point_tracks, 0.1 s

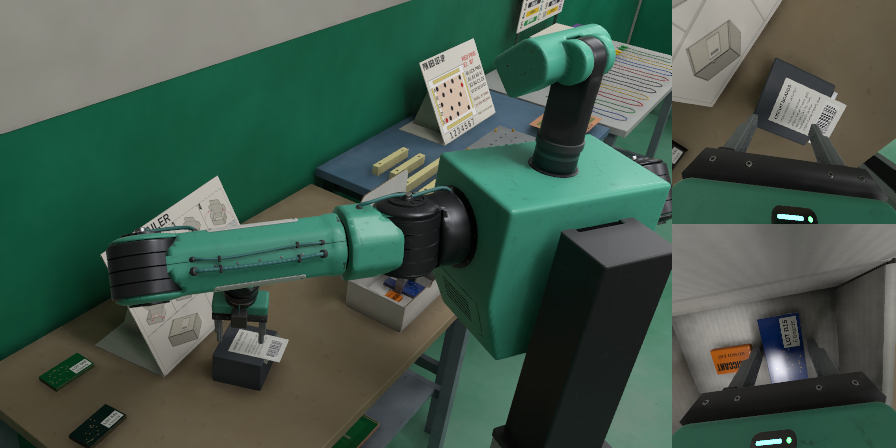R 183 156 1952, -22 77 59, 57 -39 72, 67. L -201 235 1567, -9 74 67, 100 6 6, 76. Base. Camera 1152, 9 -85 -52
0: (417.9, 248.0, 1.881)
1: (396.2, 290.0, 1.921)
2: (412.8, 275.1, 1.984)
10: (239.8, 296.4, 1.487)
11: (262.3, 336.0, 1.570)
12: (216.6, 333.5, 1.564)
base: (0.000, 0.000, 0.000)

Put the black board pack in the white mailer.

0: (418.4, 247.9, 1.883)
1: (396.7, 289.9, 1.923)
2: (413.4, 275.0, 1.986)
10: (240.7, 296.0, 1.489)
11: (263.1, 335.5, 1.572)
12: (217.5, 333.0, 1.566)
